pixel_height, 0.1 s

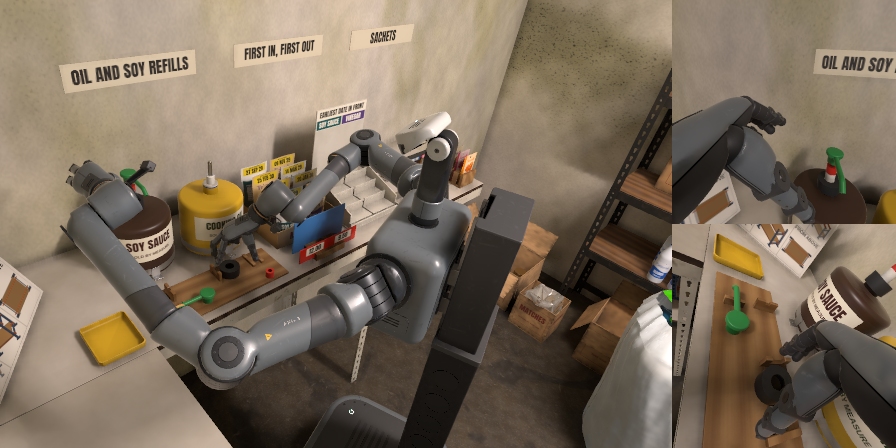R -181 880 1060, 0 100 0, -99 0 -15, 87, tips 17 -6 124, 28 96 126, 6 99 125, -13 40 67. L -433 592 927, -3 65 76, 90 35 -27, 96, tips 17 13 122, 29 -106 123, 6 -107 125, -18 -107 121. Base. Camera 957, 6 57 82, 99 -11 0

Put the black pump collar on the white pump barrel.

R235255077500519500501t500500500i500503499m500500500r500500500 B500500500
